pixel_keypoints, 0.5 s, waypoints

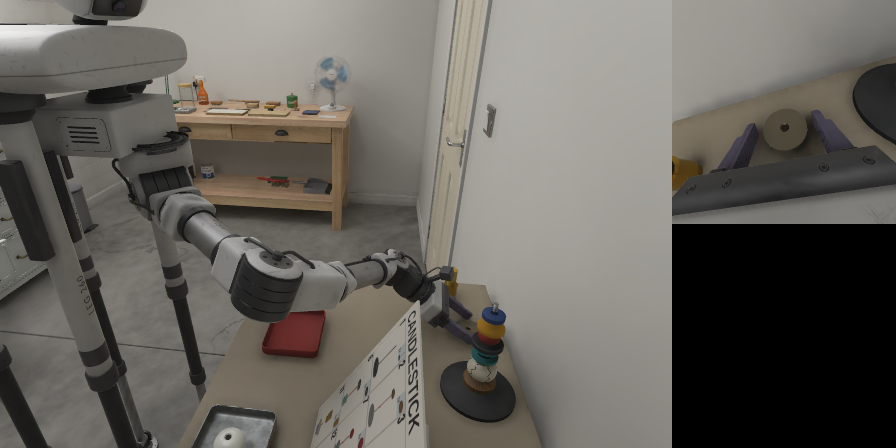R 298 231 891, 80 60 8, -23 42 -88, 75. Base. Camera 617, 0 -90 -44

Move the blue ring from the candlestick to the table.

R575545391622585380620618389 B500500500
